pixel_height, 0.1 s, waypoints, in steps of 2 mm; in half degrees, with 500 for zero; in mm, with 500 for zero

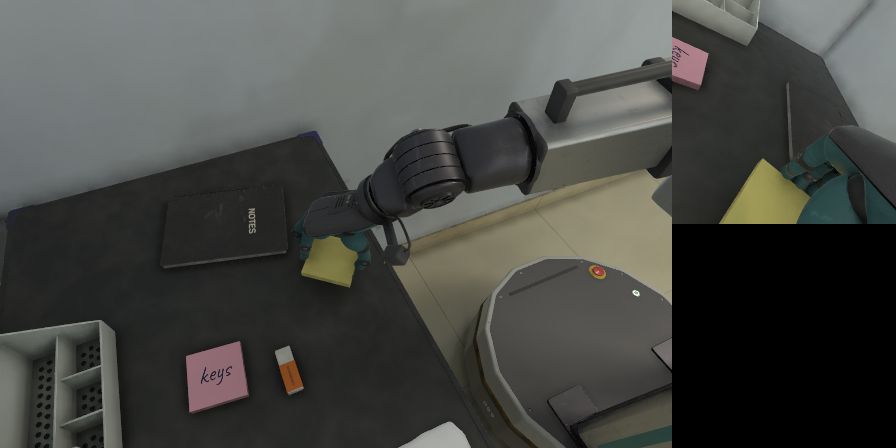R -8 508 321, 1 100 0, -97 1 26, 71, tips 15 4 122, 21 90 123, 4 90 123, -12 91 120, -28 85 106. Camera 1299, 0 80 60, 100 0 0

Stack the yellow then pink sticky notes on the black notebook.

R280232400500480501486t500517499i500490501m500493500r500501500l500500500
